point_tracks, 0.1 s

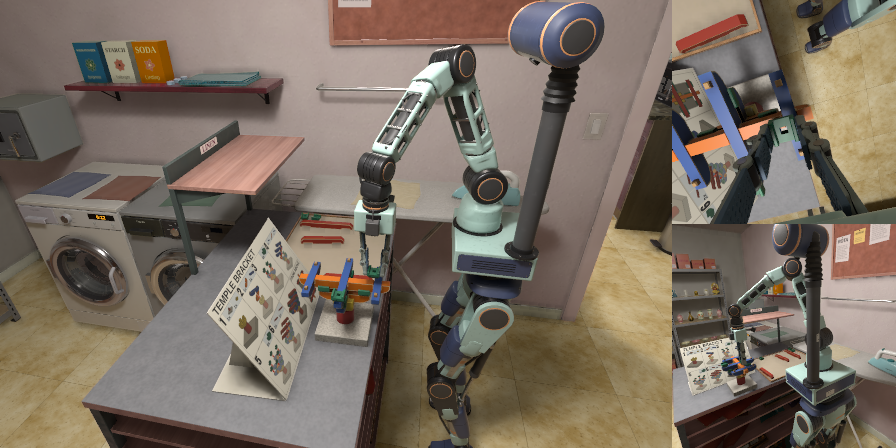R 101 114 1047, 3 86 51, 97 10 -22, 31. Base. Camera 844, -3 -87 -50
0: (374.1, 227.2, 0.986)
1: (363.8, 265.0, 1.052)
2: (382.9, 267.3, 1.041)
base: (0.000, 0.000, 0.000)

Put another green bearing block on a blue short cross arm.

0: (376.4, 237.0, 0.952)
1: (367.2, 276.0, 1.016)
2: (383.7, 277.6, 1.008)
